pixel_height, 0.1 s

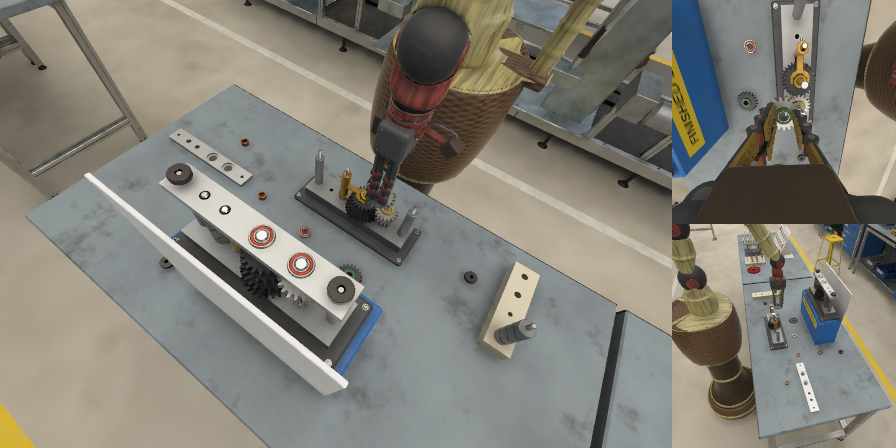R 130 467 366, 0 100 0, 58 0 82, 25. Base. Camera 675, 7 86 51, 100 -8 0

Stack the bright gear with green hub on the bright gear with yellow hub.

R386186206500500500475 B500500500
